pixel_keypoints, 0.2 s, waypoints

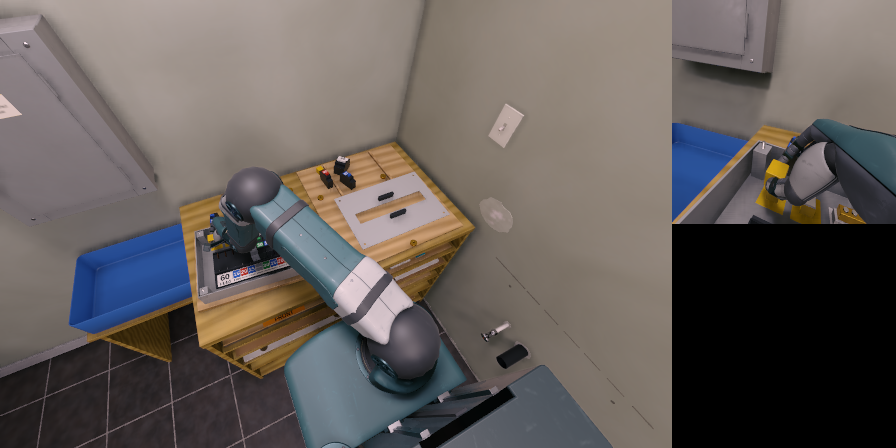R -436 48 952, -59 49 64, -30 -87 39, 11, tips 16 29 124, 16 65 125, 7 45 62. Base. Head -24 54. Camera 870, 0 -59 -81

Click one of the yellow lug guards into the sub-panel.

R389496509378524510377517505t502516495i502484495m500500500 B500500500 E500500
